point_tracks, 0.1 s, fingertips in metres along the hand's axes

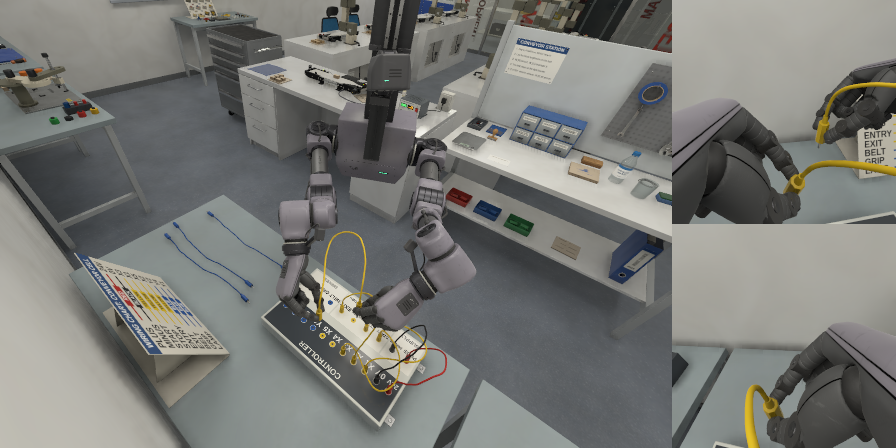R -45 199 675, 56 79 25, -66 61 -44, 2, tips 13 34 124, 21 57 125, 5 44 67, -12 41 60, -27 38 54. L 58 195 689, -59 34 73, 54 -50 68, 1, tips 12 -34 124, 21 -57 126, 5 -44 67, -12 -41 59, -27 -39 54. Base. Camera 936, 6 -73 -68
0: (282.7, 271.7, 0.646)
1: (318.3, 308.0, 0.680)
2: (311.7, 315.2, 0.671)
3 thumb: (0.013, 0.034, 0.124)
4 index: (0.021, 0.057, 0.125)
5 middle: (0.005, 0.044, 0.067)
6 ring: (-0.012, 0.041, 0.060)
7 little: (-0.027, 0.038, 0.054)
10: (399.7, 299.7, 0.602)
11: (362.6, 304.6, 0.696)
12: (358.1, 310.9, 0.682)
13 thumb: (0.012, -0.034, 0.124)
14 index: (0.021, -0.057, 0.126)
15 middle: (0.005, -0.044, 0.067)
16 ring: (-0.012, -0.041, 0.059)
17 little: (-0.027, -0.039, 0.054)
base: (0.000, 0.000, 0.000)

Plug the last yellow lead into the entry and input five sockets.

0: (282.7, 271.7, 0.646)
1: (318.0, 308.3, 0.680)
2: (311.9, 314.9, 0.671)
3 thumb: (0.014, 0.039, 0.122)
4 index: (0.021, 0.052, 0.124)
6 ring: (-0.011, 0.042, 0.059)
7 little: (-0.028, 0.038, 0.054)
10: (399.7, 299.7, 0.602)
11: (362.5, 304.7, 0.696)
12: (358.2, 310.8, 0.682)
13 thumb: (0.014, -0.039, 0.122)
14 index: (0.021, -0.053, 0.124)
17 little: (-0.028, -0.039, 0.054)
